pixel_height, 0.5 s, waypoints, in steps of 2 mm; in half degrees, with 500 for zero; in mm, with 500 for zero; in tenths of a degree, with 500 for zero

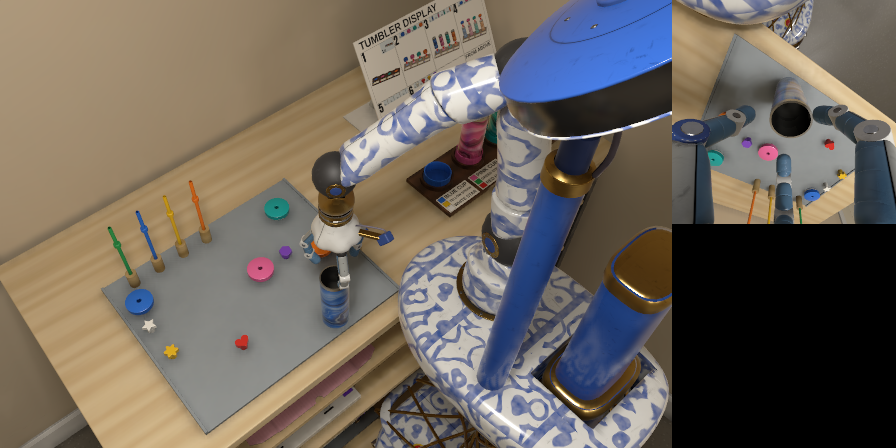R -17 1039 719, 0 100 1, -74 1 -67, 68, tips 0 -42 147, 36 21 147, -36 21 147. Base. Camera 2084, -1 79 62, 100 2 0

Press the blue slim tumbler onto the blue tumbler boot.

R332269518499500500501t500500499i500500499m500500501 B500500500
